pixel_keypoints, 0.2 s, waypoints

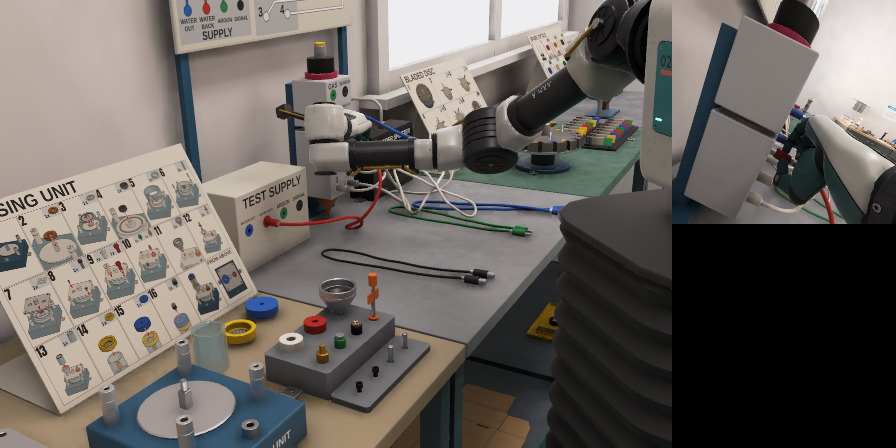R 22 -165 1555, 7 57 82, 42 -76 49, 2, tips 17 34 107, 18 58 109, 7 45 62, -10 43 56, -22 42 51. Base. Camera 548, -4 -94 -34

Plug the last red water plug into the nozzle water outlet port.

R505329500507390501509382499t503524484i505478483m500500499r500500499l500500500 B500500500
